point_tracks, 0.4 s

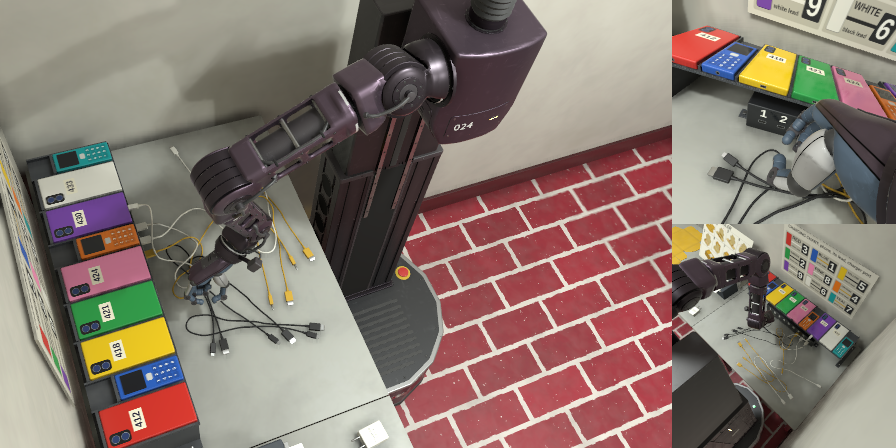R -257 160 1483, -3 83 56, -97 12 -22, 6, tips 15 26 91, 15 53 92, 6 36 63, -8 34 55, -18 33 50. Base. Camera 1450, 12 -52 -84
0: (202.6, 254.3, 1.416)
1: (213.6, 301.5, 1.485)
2: (200.4, 303.4, 1.480)
3: (0.015, 0.026, 0.091)
4: (0.015, 0.053, 0.092)
5: (0.006, 0.036, 0.063)
6: (-0.008, 0.034, 0.055)
7: (-0.018, 0.033, 0.050)
base: (0.000, 0.000, 0.000)

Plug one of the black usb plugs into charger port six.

0: (206.9, 266.3, 1.421)
1: (221.4, 311.1, 1.494)
2: (208.4, 314.8, 1.486)
